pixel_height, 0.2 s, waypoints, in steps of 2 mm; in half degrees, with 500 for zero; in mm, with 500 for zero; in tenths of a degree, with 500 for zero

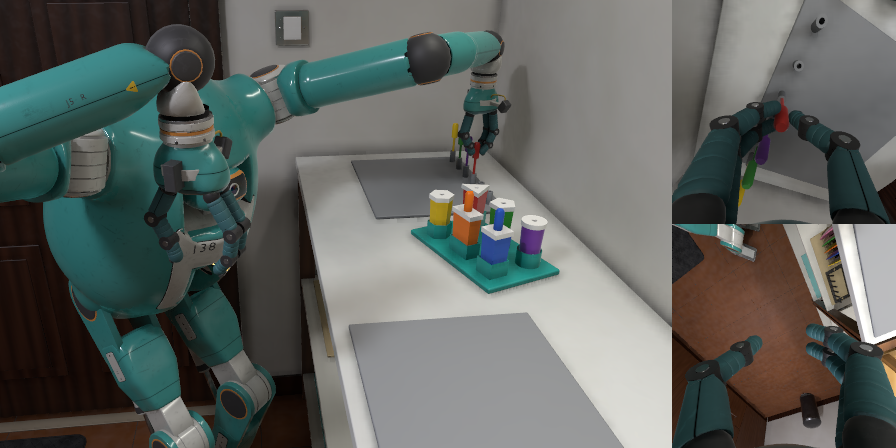R -164 366 662, 0 100 -1, 95 0 -30, 48, tips 0 -33 145, 12 32 147, -12 33 146. L 337 479 1404, 0 100 -1, -86 0 -51, 9, tips 0 14 146, 12 -11 147, -12 -14 147. Base. Camera 1434, 0 44 90, 100 -1 0

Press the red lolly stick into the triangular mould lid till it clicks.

R198254534t500500500i500500500m500500500 L476135493500500500491t500492497i500502498m500505498 B500500500
